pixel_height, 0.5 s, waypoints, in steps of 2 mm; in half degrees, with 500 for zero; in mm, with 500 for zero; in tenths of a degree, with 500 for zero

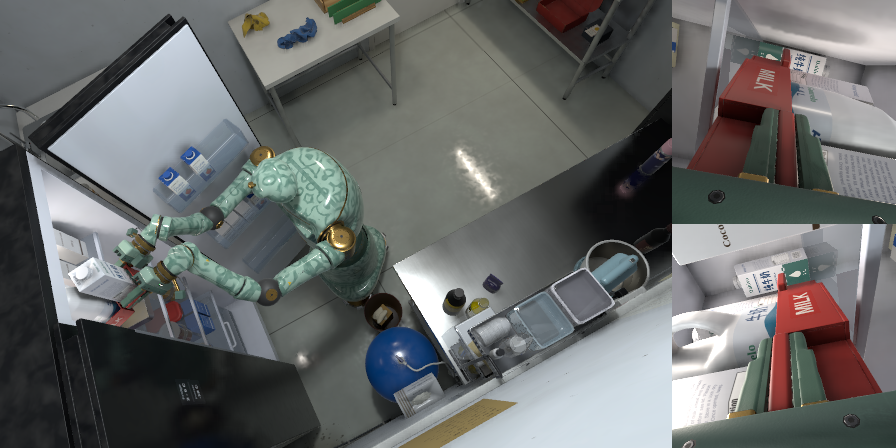R -867 1068 311, -67 3 -74, 2 100 2, 12. L -792 1067 234, -77 3 -64, -2 -100 -2, 12. Base. Camera 2518, -15 91 38, 99 16 0

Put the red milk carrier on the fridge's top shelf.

R106278728498512502488 L120306728499512501488 B500500500
